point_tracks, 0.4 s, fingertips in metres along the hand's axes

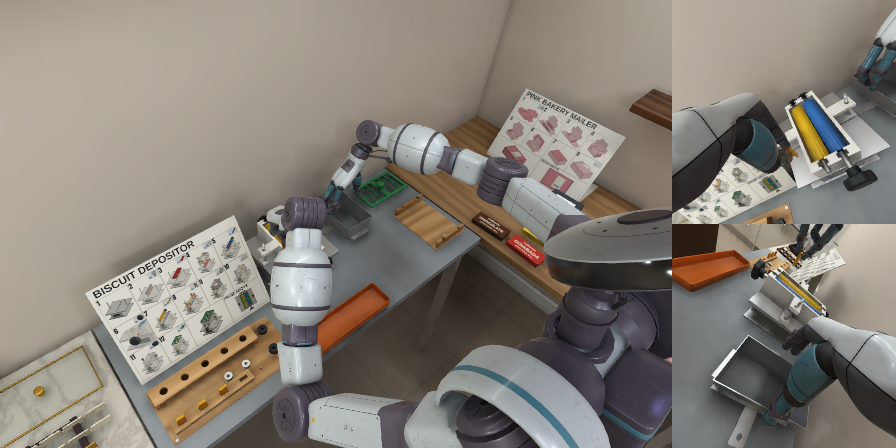R 26 -85 1582, -8 64 76, -75 46 -47, 114, tips 21 -9 153, 34 125 155, 9 125 155. L -144 53 1296, -4 69 73, 66 56 -49, 0, tips 21 -46 153, 25 -69 155, 9 -56 79. Base. Camera 2052, 4 -68 -73
0: (345.7, 173.7, 1.491)
1: (356.4, 190.4, 1.614)
2: (327.8, 207.1, 1.551)
3 thumb: (0.021, -0.009, 0.153)
4 index: (0.034, 0.125, 0.155)
5 middle: (0.009, 0.125, 0.155)
10: (283.0, 212.0, 1.208)
11: (286.9, 243.6, 1.291)
12: (282.6, 239.5, 1.301)
13 thumb: (0.021, -0.046, 0.153)
14 index: (0.025, -0.069, 0.155)
15 middle: (0.009, -0.056, 0.079)
base: (0.000, 0.000, 0.000)

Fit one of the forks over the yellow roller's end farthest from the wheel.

0: (345.7, 173.7, 1.491)
1: (356.3, 190.4, 1.613)
2: (327.8, 207.1, 1.551)
3 thumb: (0.021, -0.009, 0.154)
4 index: (0.034, 0.124, 0.155)
10: (271.6, 188.8, 1.272)
11: (275.3, 219.7, 1.356)
12: (271.1, 216.0, 1.365)
13 thumb: (0.024, -0.054, 0.151)
14 index: (0.026, -0.059, 0.152)
